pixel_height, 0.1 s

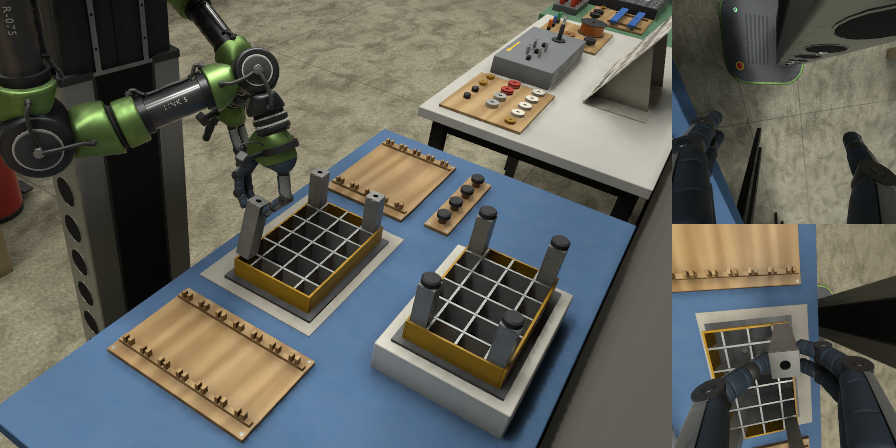R -78 651 916, -19 98 -3, -83 -15 54, 24, tips 0 -20 144, 12 21 146, -12 21 146. L -183 745 1245, -7 99 7, -69 -10 72, 126, tips 0 75 145, 12 -74 147, -12 -74 147. Base. Camera 822, 6 60 80, 100 -9 0

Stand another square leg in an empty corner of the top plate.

R257204170500500500485t500525489i500478491m500479492 L225151078
